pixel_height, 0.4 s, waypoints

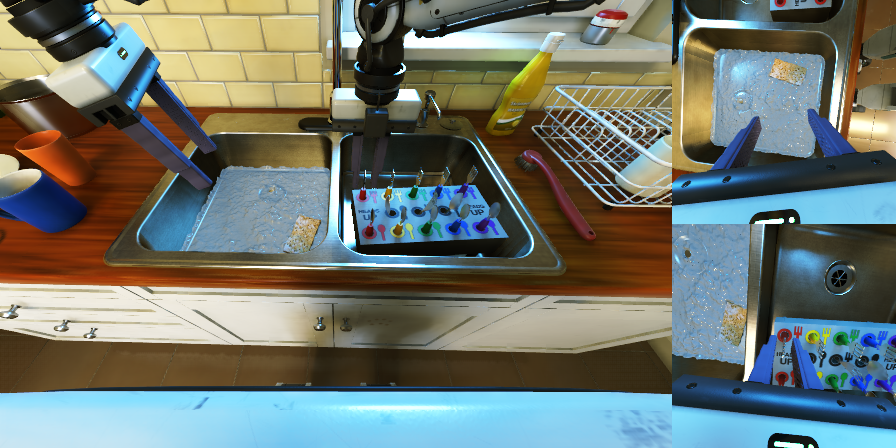R 59 308 354, 0 100 0, 100 0 -3, 26. L -221 231 312, 24 96 12, 21 6 -97, 80. Base. Head 0 52. Camera 489, 0 79 62, 100 0 0

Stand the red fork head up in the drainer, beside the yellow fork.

R365171202
